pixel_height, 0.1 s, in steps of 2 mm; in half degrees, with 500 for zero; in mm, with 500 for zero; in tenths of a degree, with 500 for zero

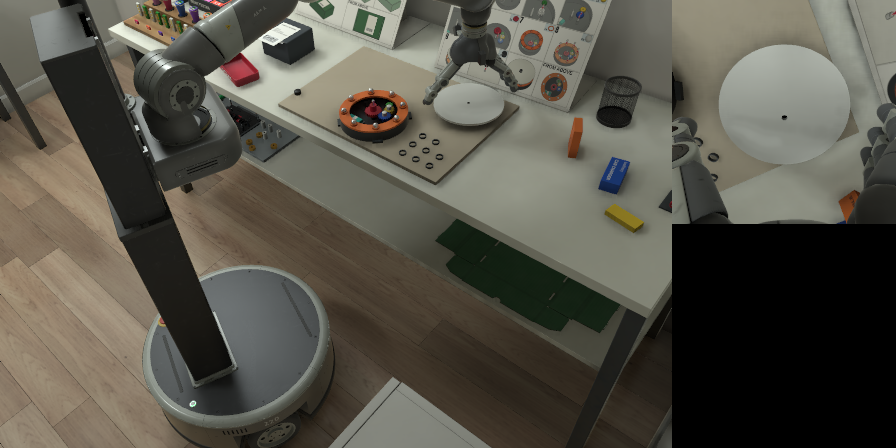R 270 943 1352, 0 100 0, 97 0 24, 152, tips 0 -114 161, 30 113 163, 0 113 163, -30 113 163. Base. Camera 1847, -7 72 69, 100 9 0

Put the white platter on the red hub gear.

R468097444t500502501i500499500m500500500r500499500 B500500500
